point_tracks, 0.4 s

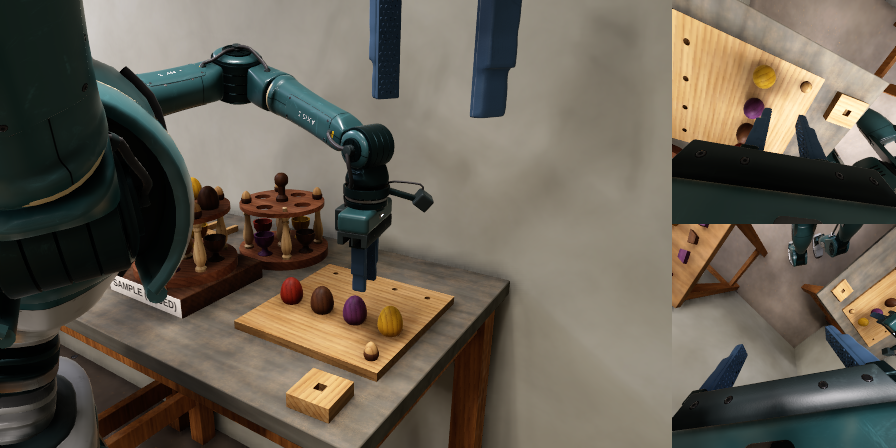R 66 -94 380, 1 94 33, -44 -29 85, 110. L 45 85 855, 0 94 33, -41 31 -86, 35. Base. Camera 492, -1 -94 -33
0: (438.7, -108.4, 0.341)
1: (493.0, 97.0, 0.325)
2: (381.7, 81.5, 0.435)
10: (365.2, 203.9, 0.815)
11: (357.3, 283.7, 0.831)
12: (369.8, 270.1, 0.879)
base: (0.000, 0.000, 0.000)

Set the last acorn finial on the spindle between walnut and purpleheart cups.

0: (438.9, -108.3, 0.341)
1: (493.1, 97.1, 0.325)
2: (381.8, 81.5, 0.435)
10: (371.7, 245.5, 0.789)
11: (363.6, 327.1, 0.805)
12: (376.2, 310.8, 0.852)
